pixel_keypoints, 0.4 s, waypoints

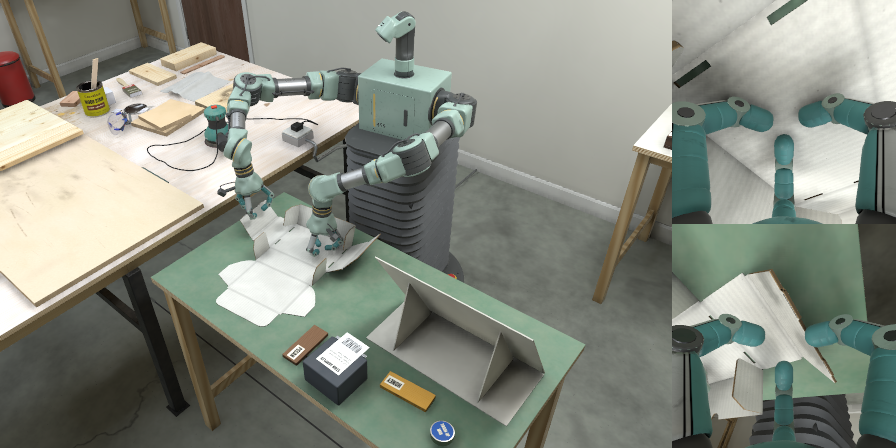R -264 -37 1968, 18 83 53, 9 -55 83, 38, tips 0 -27 133, 25 14 131, -23 13 133. L -48 86 1901, -3 81 59, -56 47 -68, 24, tips 0 22 129, 16 -10 126, -16 -9 127. Base. Camera 1236, -4 -79 -62

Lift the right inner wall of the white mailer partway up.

R408436504418488505420477501t500500500i494496499m500500500 L485498504479549502489536506t500503503i505497506m494497505 B500500500
